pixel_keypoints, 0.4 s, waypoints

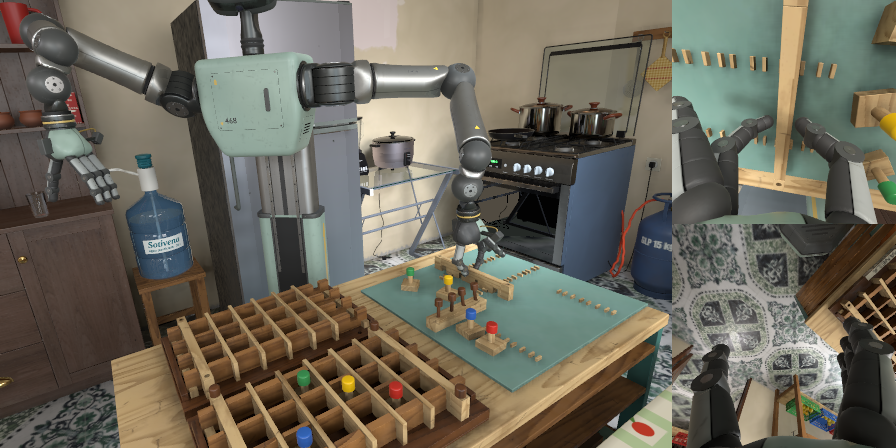R -576 -65 914, 6 95 32, 97 2 -24, 126, tips 0 -75 145, 23 74 147, 0 74 147, -23 74 147. L 368 119 1113, 16 91 37, -84 33 -44, 25, tips 0 22 145, 23 -100 131, 0 -20 147, -23 -102 130. Base. Camera 542, -6 -95 -32

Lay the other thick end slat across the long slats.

R230375500218456500271456500i500500500m500500500r500500500 L631505499630566504635562495t500493500i500497498m500509500r500500500 B500500500
